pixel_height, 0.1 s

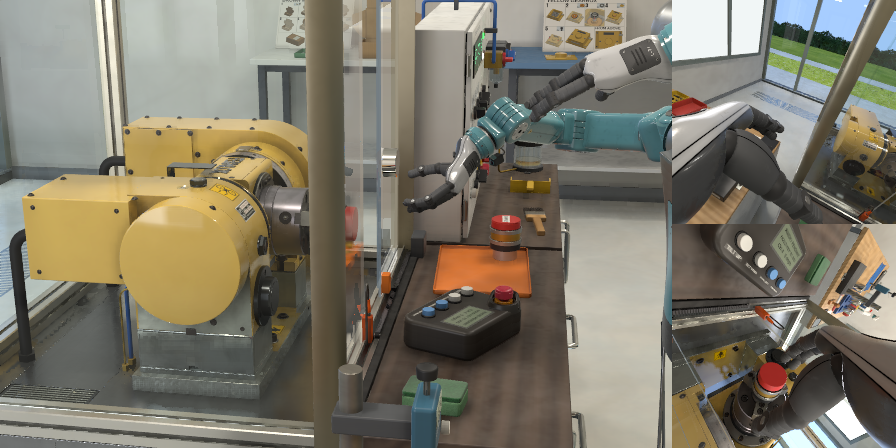R 141 501 1872, -91 34 25, -9 43 -90, 79, tips 15 0 125, 21 94 126, 4 94 126. L 296 230 1292, -40 60 69, 85 -4 52, 96, tips 15 12 123, 21 -106 124, 4 -106 125. Base. Camera 750, 0 29 96, 100 1 0

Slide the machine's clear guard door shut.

R418177264484505492499t500500500i500500500m500500500 L569099519 B500500500
